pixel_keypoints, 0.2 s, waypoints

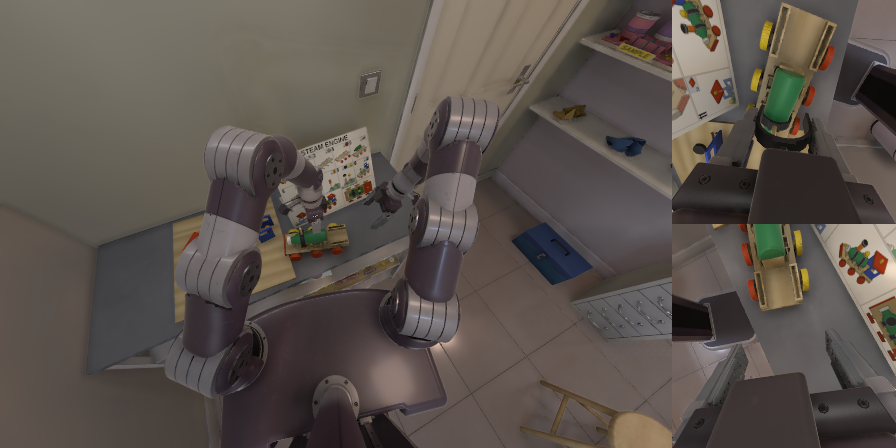R 125 -36 804, -48 52 71, -17 -85 51, 94. L -77 -7 783, -2 52 85, 30 82 -50, 61. Base. Camera 837, 0 -52 -85

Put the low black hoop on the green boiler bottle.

R556453500 L477475552480516550477492542 B500500500
